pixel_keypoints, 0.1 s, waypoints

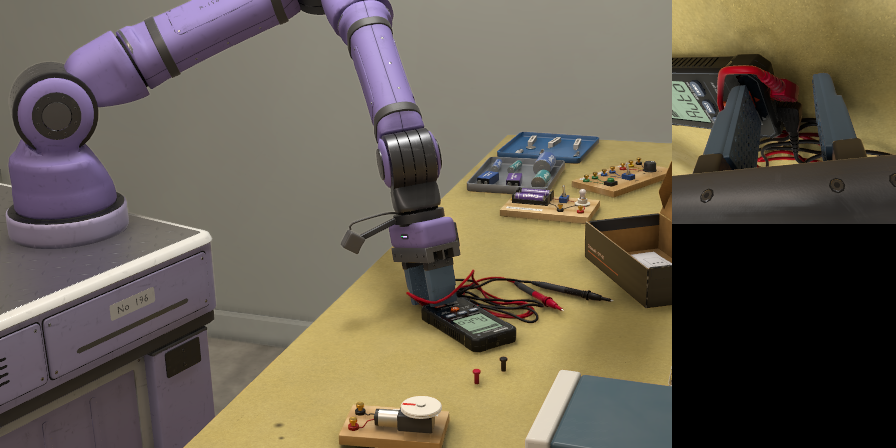R 133 97 1517, 18 98 7, -44 1 90, 40. Camera 613, -5 -94 -32

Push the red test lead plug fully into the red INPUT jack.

R579453497606582497583580497
